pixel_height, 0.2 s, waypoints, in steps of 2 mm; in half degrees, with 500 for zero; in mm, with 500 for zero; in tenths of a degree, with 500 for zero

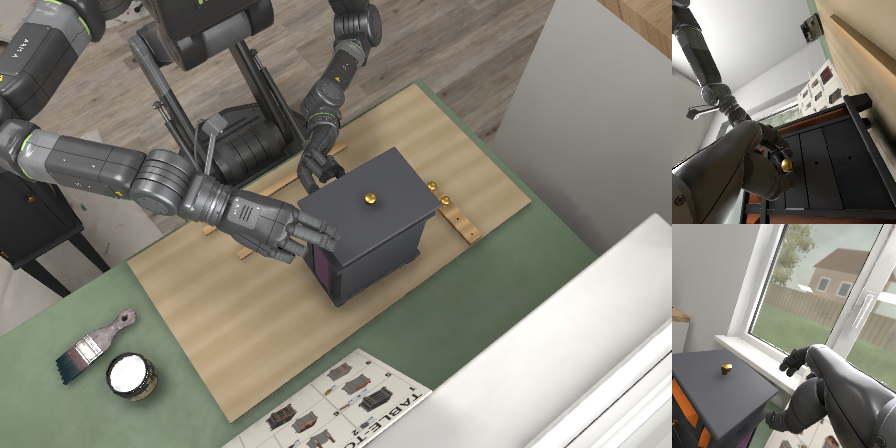R -27 799 362, 61 79 2, 71 -53 -47, 60, tips 15 9 125, 24 84 125, 7 84 126, -10 40 66, -22 39 59. L 17 949 505, 60 2 -80, 75 34 57, 19, tips 15 -29 124, 24 -64 125, 6 -64 126, -10 -40 65, -22 -39 59. Base. Camera 1887, 1 90 43, 100 -1 0

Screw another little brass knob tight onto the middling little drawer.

R312233544500500500501t500500500i500500500m500500500r500500500l500500500 L340196468500500500500t500500500i500500500m500499500r500500501l500500501 B500500500
